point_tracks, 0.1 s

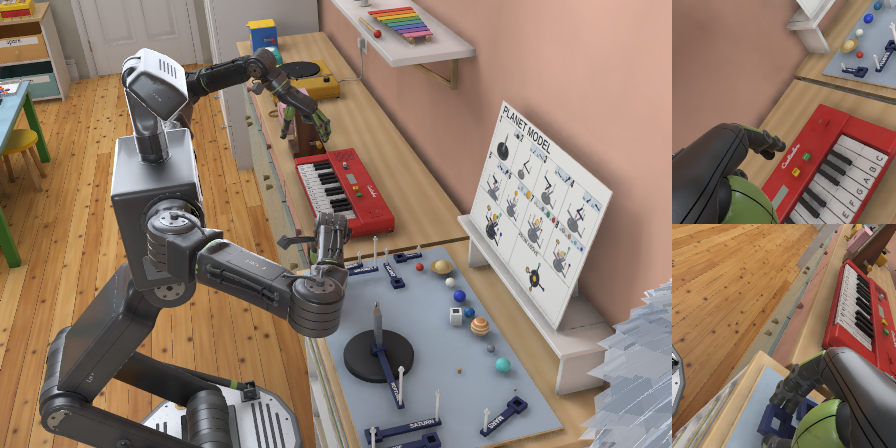R -40 122 1607, 5 84 54, -24 -51 82, 22, tips 15 26 124, 24 63 125, 7 64 125, -10 41 57, -21 40 53. L -86 -239 1806, 5 84 55, -98 -7 20, 96, tips 15 12 123, 24 -105 124, 6 -106 125, -10 -40 66, -22 -39 60. Base. Camera 1802, -5 -84 -54
0: (315.1, 232.3, 1.543)
1: (320.4, 278.7, 1.590)
2: (316.6, 268.6, 1.625)
3: (0.015, 0.026, 0.124)
4: (0.024, 0.063, 0.125)
5: (0.007, 0.064, 0.125)
6: (-0.010, 0.041, 0.057)
7: (-0.021, 0.040, 0.053)
10: (299.8, 93.6, 1.741)
11: (282.9, 134.3, 1.818)
12: (324.2, 136.1, 1.794)
13: (0.015, 0.012, 0.123)
14: (0.024, -0.105, 0.124)
15: (0.006, -0.106, 0.125)
16: (-0.010, -0.040, 0.066)
17: (-0.022, -0.039, 0.060)
base: (0.000, 0.000, 0.000)

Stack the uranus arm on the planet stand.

0: (314.2, 216.8, 1.516)
1: (319.0, 262.6, 1.570)
2: (316.5, 256.1, 1.593)
3: (0.018, 0.051, 0.115)
4: (0.022, 0.050, 0.121)
5: (0.006, 0.052, 0.120)
7: (-0.021, 0.041, 0.051)
10: (299.7, 93.6, 1.741)
11: (282.8, 134.3, 1.818)
12: (324.1, 136.1, 1.795)
14: (0.023, -0.106, 0.124)
17: (-0.021, -0.039, 0.060)
